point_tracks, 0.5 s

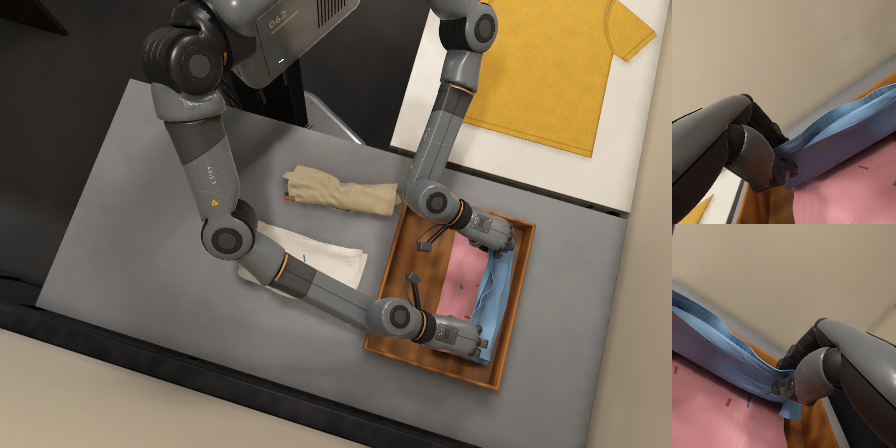R 288 234 1058, 48 27 84, 82 19 -53, 0, tips 16 38 124, 24 53 126, 6 54 125, -13 48 121. L 352 60 1089, 44 39 81, -82 -18 54, 1, tips 16 -30 123, 24 -48 124, 6 -49 125, -13 -48 121. Base. Camera 1165, 0 -20 -98
0: (454.7, 327.7, 0.958)
1: (465.9, 331.6, 1.064)
2: (475.0, 334.5, 1.053)
3: (0.016, 0.038, 0.124)
4: (0.024, 0.053, 0.126)
5: (0.006, 0.054, 0.125)
6: (-0.013, 0.048, 0.121)
10: (485.1, 229.8, 0.992)
11: (491.1, 249.6, 1.095)
12: (500.9, 251.6, 1.084)
13: (0.016, -0.030, 0.123)
14: (0.024, -0.048, 0.124)
15: (0.006, -0.049, 0.125)
16: (-0.013, -0.048, 0.121)
base: (0.000, 0.000, 0.000)

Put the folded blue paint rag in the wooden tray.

0: (443.1, 325.8, 0.978)
1: (453.6, 329.1, 1.085)
2: (462.5, 331.9, 1.075)
3: (0.021, 0.067, 0.111)
4: (0.023, 0.033, 0.117)
5: (0.006, 0.045, 0.121)
10: (473.6, 229.1, 1.013)
11: (479.1, 248.2, 1.117)
12: (488.0, 250.1, 1.107)
13: (0.019, -0.053, 0.114)
14: (0.023, -0.033, 0.117)
15: (0.006, -0.040, 0.120)
16: (-0.013, -0.047, 0.121)
